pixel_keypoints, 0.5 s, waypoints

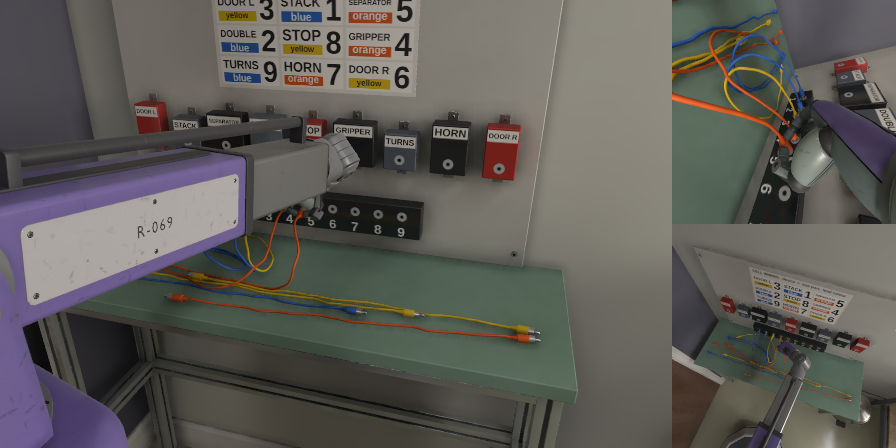R -68 -17 1120, 20 52 83, -92 -19 35, 0, tips 17 37 104, 19 60 104, 7 33 70, -8 29 64, -17 31 56. Base. Camera 1367, -1 -91 -42

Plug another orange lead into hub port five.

R455438535474488533463485534t502506497i500496498m500500500r500500499l501500501 B500500500
